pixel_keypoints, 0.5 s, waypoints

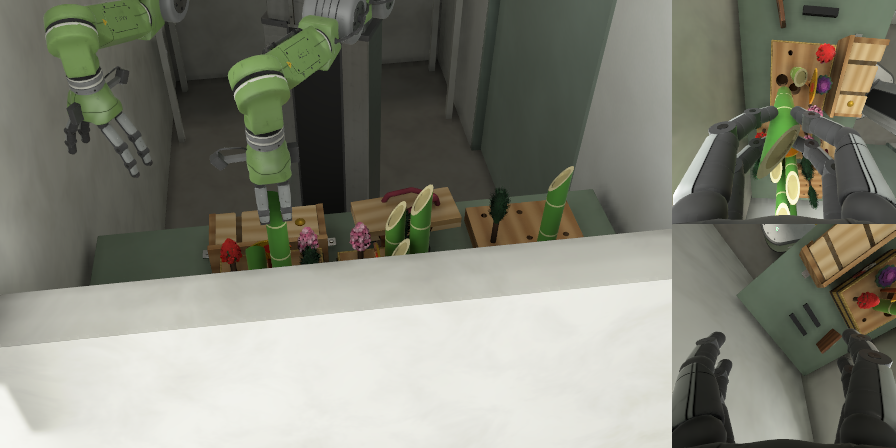R -418 -130 1408, 3 71 70, 88 31 -36, 126, tips 18 -74 147, 18 74 147, -18 74 147, -18 -74 147. L -104 -24 1297, 3 71 70, -15 -69 71, 13, tips 19 14 146, 18 -14 146, -18 -13 146, -18 14 146. Base. Camera 1188, -3 -71 -70

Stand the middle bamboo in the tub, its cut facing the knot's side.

R258313500245376500306410500 L432398534438470529440482536t498490496i501516494m501512495r501485494 B500500500
